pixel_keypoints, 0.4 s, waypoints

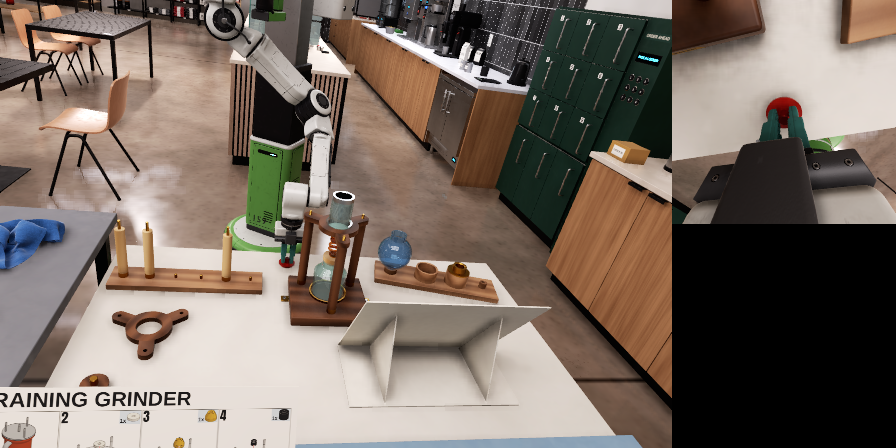R -157 110 1448, -15 87 47, -98 -7 -18, 15. Base. Camera 818, 15 -87 -47

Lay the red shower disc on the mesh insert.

R454498497454547497448546498 B500500500
